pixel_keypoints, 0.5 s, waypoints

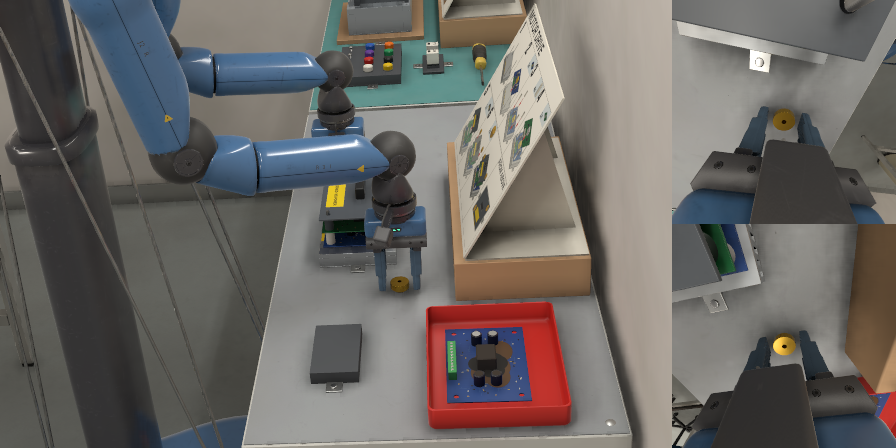R 102 90 1807, 9 87 49, 99 -4 -9, 44. L 13 -81 2127, 9 87 49, -99 5 9, 44. Base. Camera 987, -9 -87 -49

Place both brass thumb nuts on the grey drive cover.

R558487501554584500570584502 L500351501499437500513437502
